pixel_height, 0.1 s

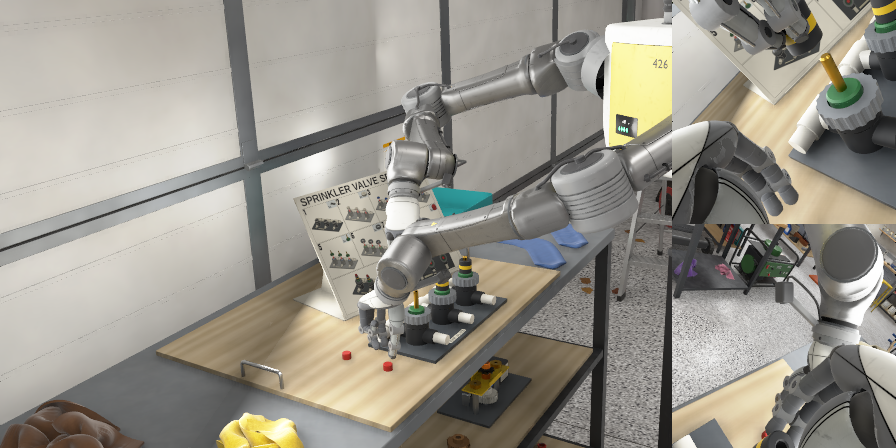R 109 563 1429, 0 100 0, -22 -1 -98, 20, tips 15 30 134, 26 66 135, 7 65 136, -11 47 60. L 48 678 1336, 0 100 0, 44 0 -90, 33, tips 15 -26 134, 25 -75 135, 7 -76 136, -11 -43 71. Base. Camera 741, -2 30 95, 100 7 0

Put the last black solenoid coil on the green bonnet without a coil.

R410271177500500500485t499516496i499493498m499493497r500499500 L386345063t500500500i500499500m500500500r500500500 B500500500
